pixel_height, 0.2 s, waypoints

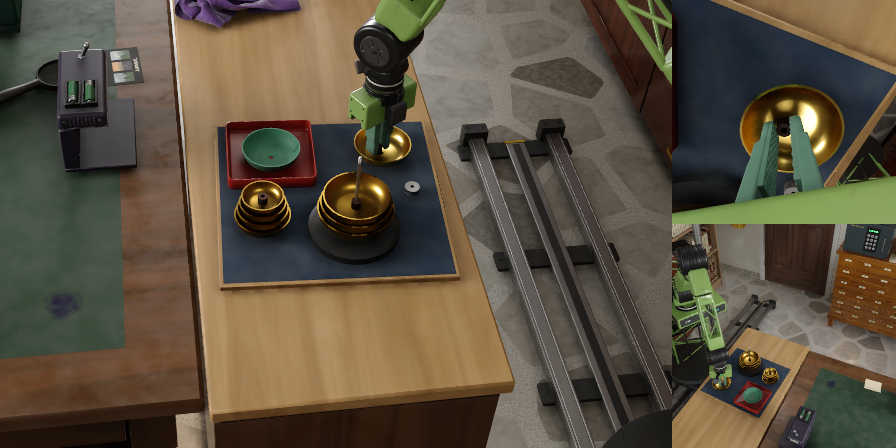R 137 1309 1451, 0 100 0, 78 0 63, 15. Camera 1332, 4 72 70, 100 -5 0

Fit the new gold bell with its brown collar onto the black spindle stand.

R380150019500500500496
